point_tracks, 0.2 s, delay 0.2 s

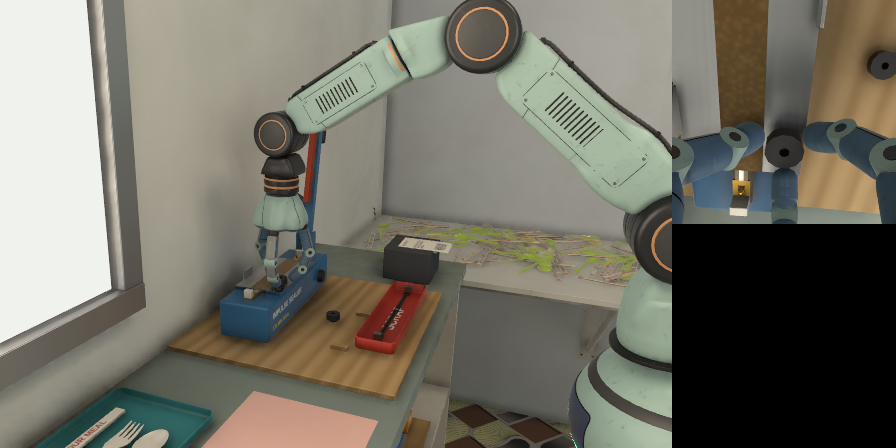R -99 90 979, -4 96 28, 72 22 -65, 29, tips 0 -23 147, 19 11 147, -19 12 147. Base. Camera 456, 3 -96 -27
0: (280.2, 208.4, 0.946)
1: (270.4, 269.6, 0.995)
2: (288.6, 277.3, 0.963)
3: (0.000, -0.023, 0.147)
4: (0.019, 0.011, 0.147)
5: (-0.019, 0.012, 0.147)
base: (0.000, 0.000, 0.000)

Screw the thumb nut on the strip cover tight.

0: (279.9, 208.5, 0.945)
1: (275.8, 270.9, 0.990)
2: (283.0, 276.0, 0.968)
3: (0.000, -0.017, 0.147)
4: (0.015, 0.008, 0.147)
5: (-0.014, 0.008, 0.146)
